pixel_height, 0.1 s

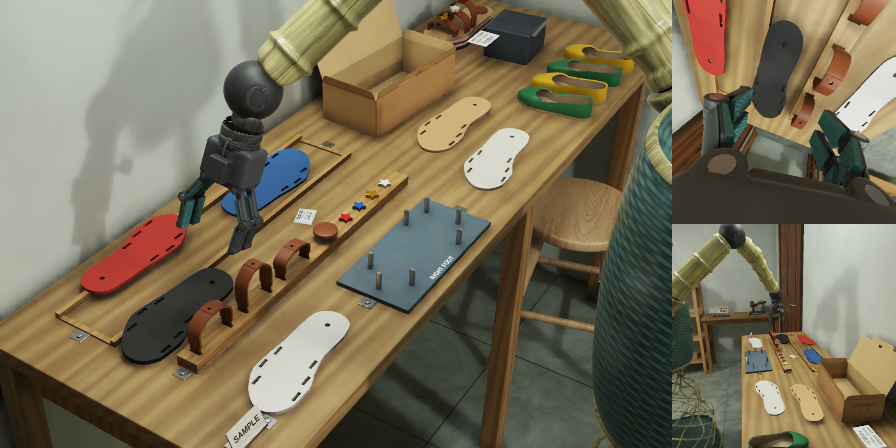R -183 918 1274, -28 93 -23, 85 13 -51, 85. Base. Camera 1080, 0 58 82, 100 0 0

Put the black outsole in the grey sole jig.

R200243134515508490500 B500500500
